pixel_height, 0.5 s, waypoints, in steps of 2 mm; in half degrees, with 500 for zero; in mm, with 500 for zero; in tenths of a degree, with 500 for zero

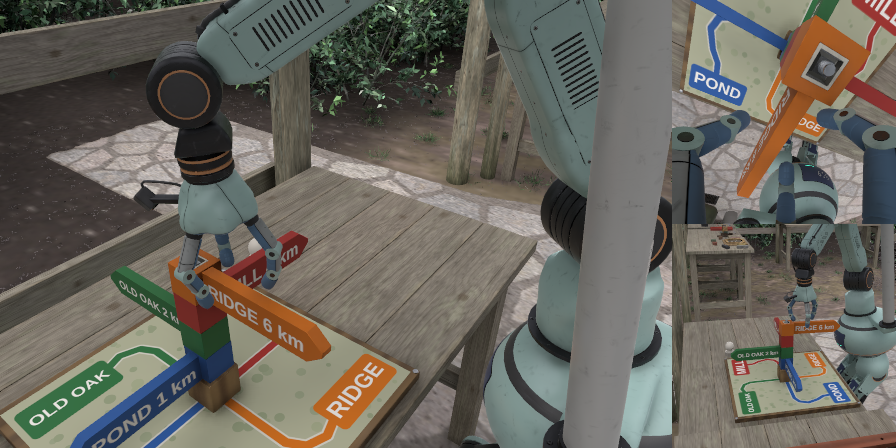R -126 408 536, 10 99 2, 64 -8 76, 73, tips 0 -46 147, 41 21 146, -34 23 149. Base. Camera 1434, 0 52 85, 100 -1 0

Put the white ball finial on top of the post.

R231221529506464540499t500502499i497500500m496499497 B500500500
